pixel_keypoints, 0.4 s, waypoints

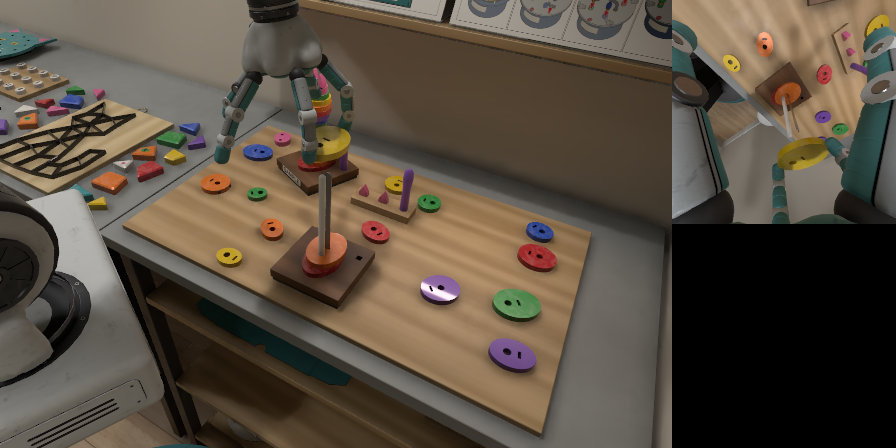R -54 -126 643, 12 81 57, 86 20 -47, 150, tips 0 -118 127, 110 -36 131, 39 50 147, -46 49 148, -110 -36 131. Base. Camera 570, 3 -76 -65

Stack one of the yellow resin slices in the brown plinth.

R446365638423465608508481635t500500500i502499498m479495498r520495500l498499498 B500500500
